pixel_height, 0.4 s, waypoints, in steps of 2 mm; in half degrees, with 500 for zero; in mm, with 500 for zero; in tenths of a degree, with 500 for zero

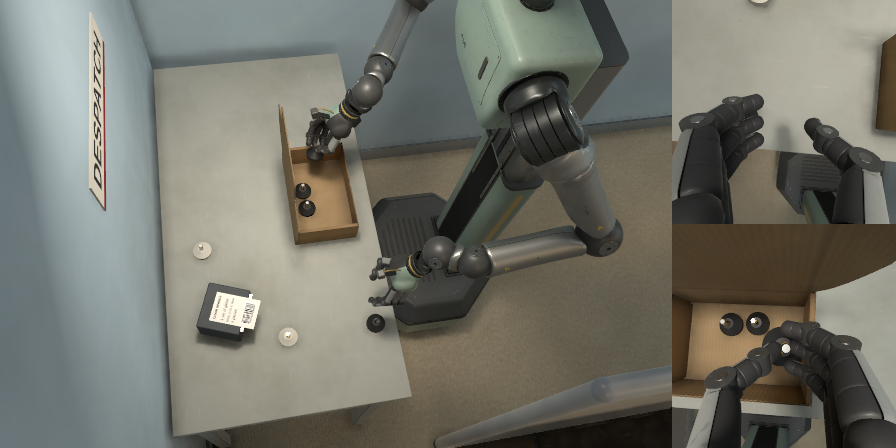R 42 1374 870, -50 85 -15, -28 0 96, 5, tips 0 -11 144, 23 6 144, 0 12 148, -23 6 144. L 202 1410 474, -49 87 -7, -21 -4 98, 42, tips 0 31 145, 23 -29 146, 0 -29 146, -23 -28 146. Base. Camera 2304, 6 91 42, 100 -7 0

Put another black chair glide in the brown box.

R329175461503496493495t500507497i500501500m500486495r500500500 L394313442498497489501t500500500i500500500m500500500r500499500 B500500500
